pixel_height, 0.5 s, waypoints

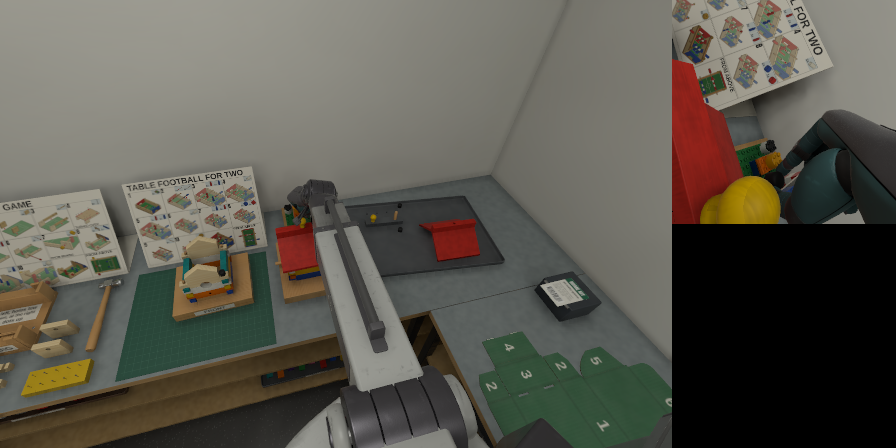R -109 719 741, 12 96 26, -72 -9 69, 0, tips 15 34 122, 16 62 122, 7 33 75, -8 29 69, -16 31 60. Base. Head -36 46. Camera 912, 0 72 69, 100 0 0

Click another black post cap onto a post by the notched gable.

R243224213497525502500t501507498i501495499m500500500r500500499l501500501 B500500500 E501500
